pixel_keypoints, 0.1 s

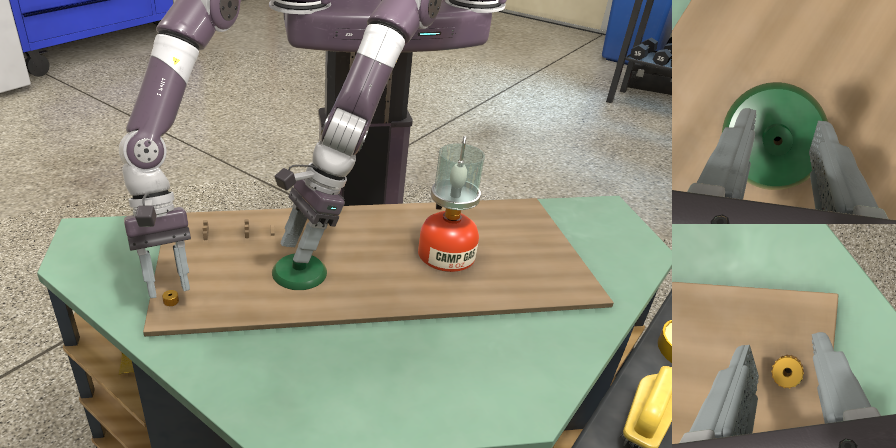R -276 102 1010, 13 97 19, -93 19 -31, 42. L -70 42 1084, -38 86 35, -48 -50 72, 42. Base. Camera 711, 3 -83 -56

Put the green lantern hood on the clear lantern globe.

R319484500 L484447501452522501467550501 B500500500
